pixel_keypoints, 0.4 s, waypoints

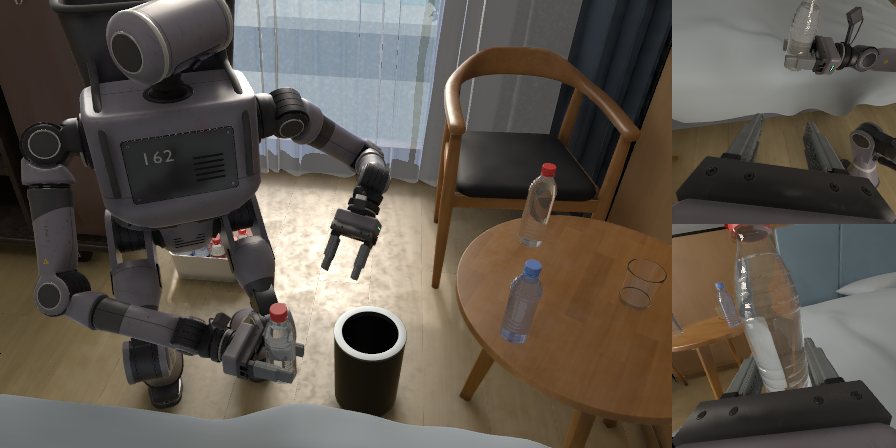R -82 260 1096, 96 20 -18, -27 58 -77, 54. L 10 95 1234, -35 92 -18, -90 -28 33, 58. Camera 1533, 2 -80 -60

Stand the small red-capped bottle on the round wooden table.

R397682500461684497450725502 L515485423473555428506577421
